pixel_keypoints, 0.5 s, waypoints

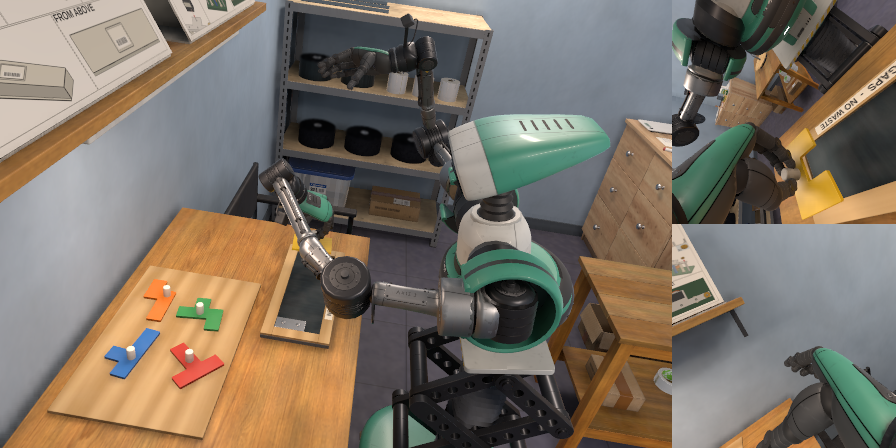R 2 -361 1274, -77 60 -21, -59 -57 57, 96, tips 15 -12 123, 21 106 124, 4 106 125, -13 107 122, -28 104 102. L -55 23 1334, -13 58 80, -99 -7 -11, 9, tips 15 -32 124, 24 -56 125, 6 -55 125, -10 -43 56, -22 -42 51. Base. Camera 1684, 12 -84 -52

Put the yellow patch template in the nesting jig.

R537238500 L484485521477525521484528518t502494499i499504499m500504498r500501502l501501501 B500500500
